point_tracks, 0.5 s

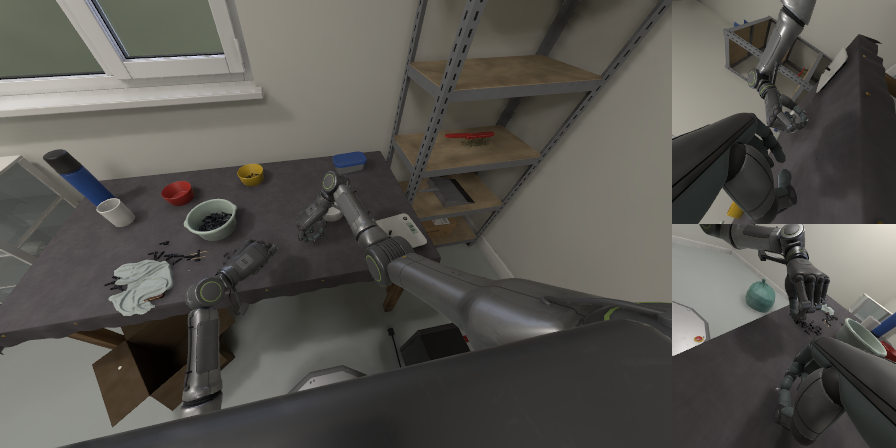R -90 60 876, 3 69 72, -92 30 -26, 0, tips 21 46 128, 23 63 130, 8 53 77, -12 51 68, -26 49 62. L -235 115 789, 6 5 100, -64 77 0, 3, tips 21 -40 128, 22 -72 130, 8 -51 88, -11 -48 78, -25 -46 71. Camera 730, 0 -64 -77
0: (308.5, 216.6, 0.789)
1: (314.3, 237.6, 0.879)
2: (309.5, 239.2, 0.873)
3: (0.021, 0.046, 0.128)
4: (0.023, 0.063, 0.130)
5: (0.008, 0.053, 0.077)
6: (-0.012, 0.051, 0.068)
7: (-0.026, 0.049, 0.062)
10: (254.0, 259.4, 0.669)
11: (266.1, 258.2, 0.789)
12: (270.4, 253.1, 0.789)
13: (0.021, -0.040, 0.128)
14: (0.022, -0.072, 0.130)
15: (0.008, -0.051, 0.088)
16: (-0.011, -0.048, 0.078)
17: (-0.025, -0.046, 0.071)

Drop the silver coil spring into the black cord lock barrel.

0: (330.1, 214.5, 0.744)
1: (331.5, 229.8, 0.852)
2: (326.4, 230.8, 0.849)
3: (0.021, 0.050, 0.126)
4: (0.023, 0.060, 0.128)
7: (-0.025, 0.049, 0.062)
10: (254.0, 259.4, 0.669)
11: (266.2, 258.2, 0.789)
12: (270.4, 253.1, 0.789)
14: (0.022, -0.071, 0.130)
15: (0.008, -0.051, 0.089)
